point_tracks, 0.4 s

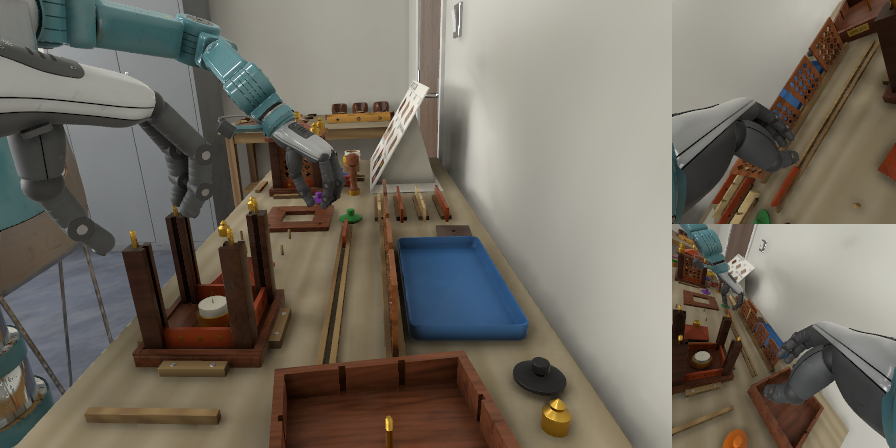R -139 -6 317, 10 75 65, 77 -48 43, 47, tips 15 16 124, 24 78 126, 6 78 126. L -31 -43 769, 15 92 37, -90 -3 44, 16, tips 15 -31 124, 24 -62 126, 7 -62 125. Base. Camera 1153, -5 -94 -34
0: (54.9, 44.7, 0.239)
1: (94.7, 237.0, 0.303)
2: (183.8, 193.4, 0.331)
3: (0.015, 0.016, 0.124)
4: (0.024, 0.078, 0.126)
5: (0.006, 0.078, 0.126)
10: (305.3, 130.0, 0.725)
11: (308.2, 198.5, 0.777)
12: (326.3, 198.6, 0.762)
13: (0.015, -0.031, 0.124)
14: (0.024, -0.062, 0.126)
15: (0.007, -0.062, 0.125)
base: (0.000, 0.000, 0.000)

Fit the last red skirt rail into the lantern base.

0: (54.9, 44.3, 0.239)
1: (94.3, 236.8, 0.303)
2: (184.2, 192.9, 0.331)
4: (0.024, 0.079, 0.126)
10: (329.2, 148.0, 0.801)
11: (330.0, 209.5, 0.852)
12: (348.2, 207.8, 0.846)
